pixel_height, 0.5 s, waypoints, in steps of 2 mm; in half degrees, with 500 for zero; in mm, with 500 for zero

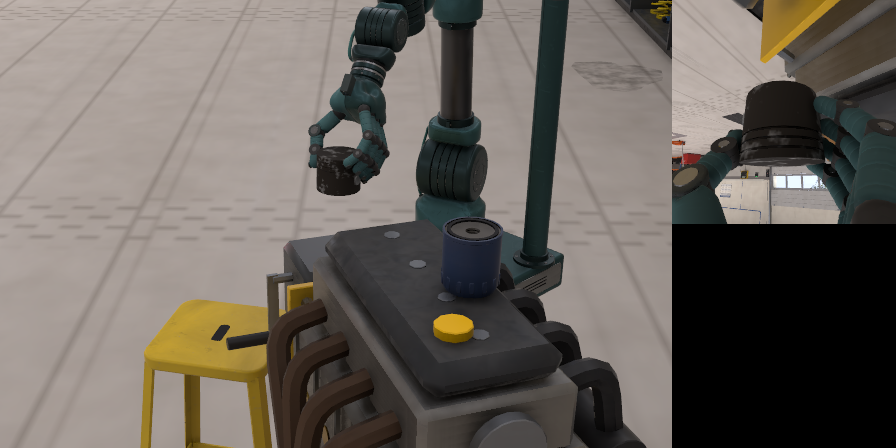R 5 619 1607, -29 76 -58, 89 0 -46, 67, tips 0 -45 144, 35 34 146, 12 40 147, -12 39 147, -35 30 146. Camera 1803, 0 41 91, 100 0 0

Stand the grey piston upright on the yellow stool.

R277178547500541501484t500513499i500496500m500490499r500491499l500500500
